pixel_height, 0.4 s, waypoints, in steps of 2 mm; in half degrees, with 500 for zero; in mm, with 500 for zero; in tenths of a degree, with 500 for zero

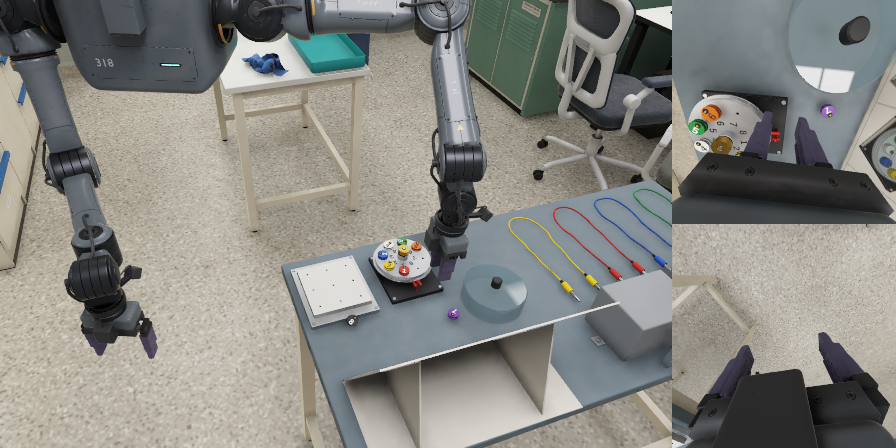R -411 860 597, 0 100 0, -100 0 6, 94. L 244 818 784, -1 100 0, 23 1 -97, 34. Base. Camera 1717, 1 66 75, 100 -1 0

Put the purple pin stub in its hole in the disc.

R125347428 L455297440500476499500 B500500500
